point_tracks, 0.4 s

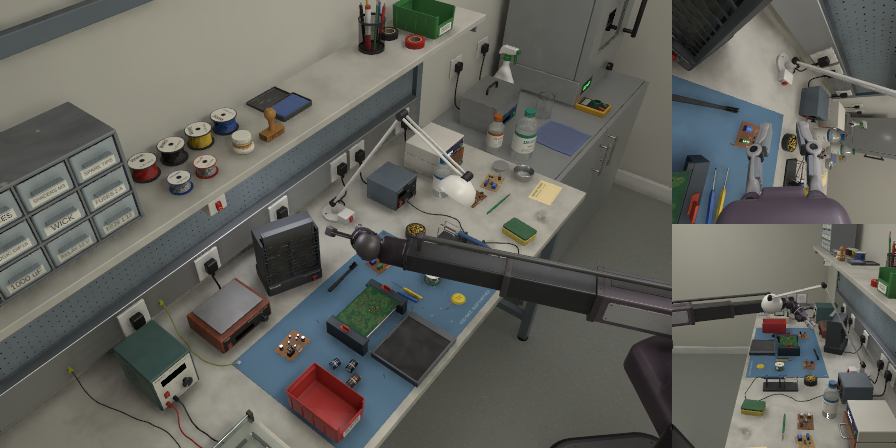R 59 26 1699, -14 -16 98, 21 -97 -13, 27. Camera 2223, -3 -74 -67
0: (362.8, 239.8, 1.582)
1: (353.5, 240.0, 1.702)
2: (357.0, 224.3, 1.696)

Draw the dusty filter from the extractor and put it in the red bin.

0: (363.0, 252.2, 1.615)
1: (353.9, 251.5, 1.736)
2: (357.3, 236.1, 1.730)
